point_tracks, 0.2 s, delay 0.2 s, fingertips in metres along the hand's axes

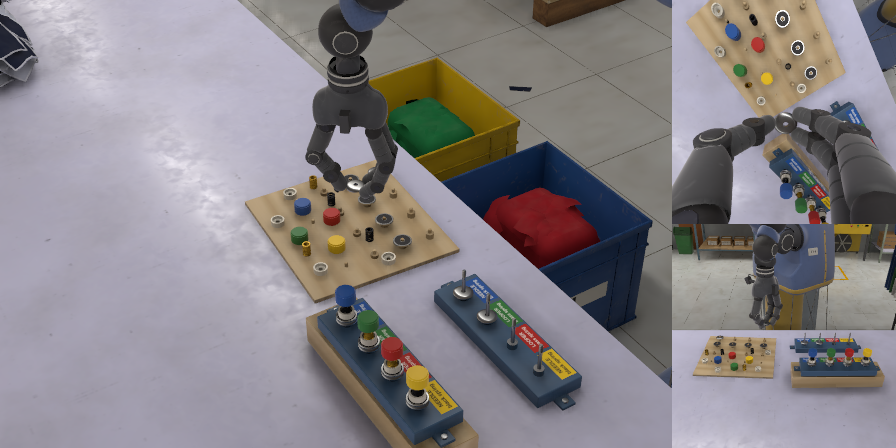R 28 -67 1741, 6 78 63, 98 7 -17, 21, tips 0 -23 176, 15 20 178, -15 21 177. Base. Camera 2124, -4 -78 -62
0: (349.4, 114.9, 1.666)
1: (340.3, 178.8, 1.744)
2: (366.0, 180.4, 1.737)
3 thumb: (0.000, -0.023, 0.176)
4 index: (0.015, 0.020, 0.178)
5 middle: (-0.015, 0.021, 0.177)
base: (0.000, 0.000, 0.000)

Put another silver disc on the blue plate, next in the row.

0: (382.2, 155.4, 1.580)
1: (375.4, 222.5, 1.655)
2: (392.9, 221.5, 1.655)
3 thumb: (0.000, -0.015, 0.174)
4 index: (0.015, 0.014, 0.176)
5 middle: (-0.015, 0.014, 0.175)
